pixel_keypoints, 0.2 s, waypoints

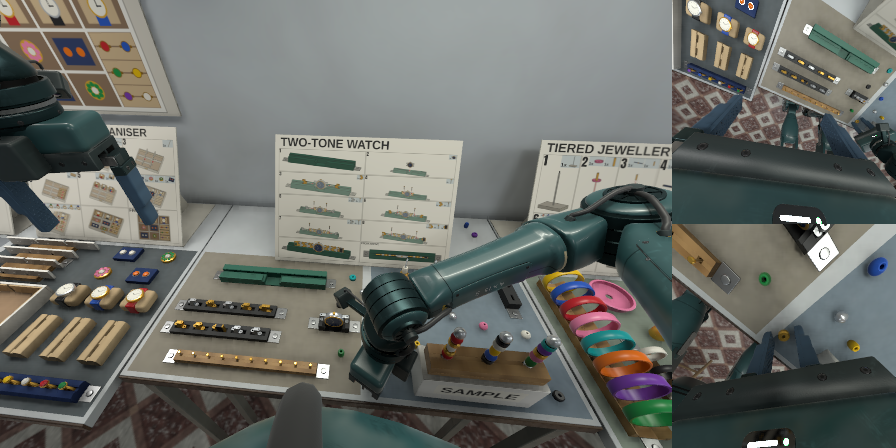R 69 254 440, 1 76 65, 58 -53 62, 29. L -300 -9 327, 0 76 65, 99 -7 9, 110. Base. Camera 492, 0 -77 -64

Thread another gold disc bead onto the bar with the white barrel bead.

R548673500535736513544711488 B500500500
